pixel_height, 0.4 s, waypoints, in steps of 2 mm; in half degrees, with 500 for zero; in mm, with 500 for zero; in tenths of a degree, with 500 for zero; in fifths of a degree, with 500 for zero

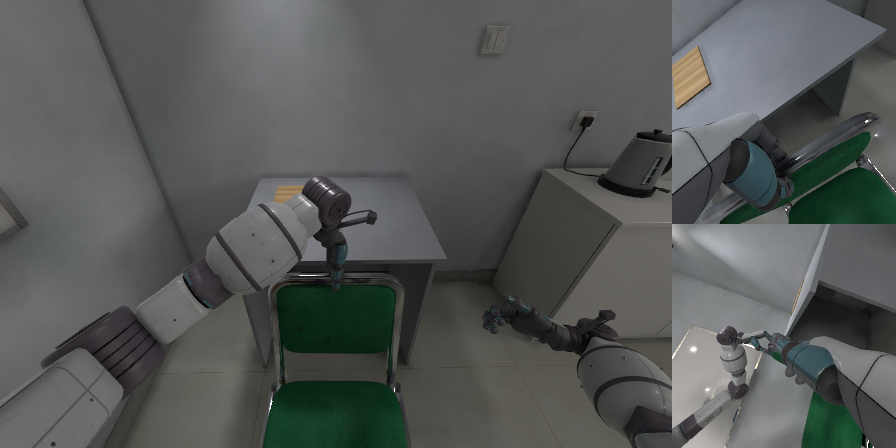R 423 611 383, -78 -22 -58, -62 11 78, 0, tips 83 117 98, 33 100 129, 7 105 137. L 0 555 513, -1 88 -47, -1 -47 -88, 8, tips 21 -46 152, 29 -72 155, 5 -75 155. Base. Head 0 35. Camera 1346, 0 58 81, 100 0 0

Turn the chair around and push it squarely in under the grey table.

R514339369500500500500t500500500i500500500m500500500 L335277422515499500492t505466484i500526488m502514493 B500500500
